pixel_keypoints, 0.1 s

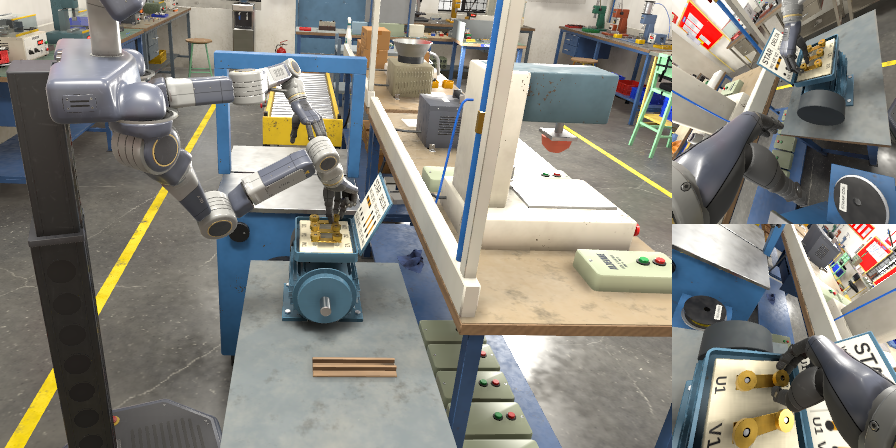R -4 -22 1559, -5 91 41, 46 -34 82, 25, tips 15 27 124, 24 67 125, 6 67 126, -10 41 65, -22 39 59. L -102 -252 1811, -5 90 42, -67 -35 66, 96, tips 15 12 123, 21 -106 124, 4 -106 125, -13 -107 122, -28 -104 102. Base. Camera 1631, 5 -91 -42

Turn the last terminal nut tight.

R500425499497489501499482499t500503500i500497500m500497500r500499501l500500500 L468325500 B500500500
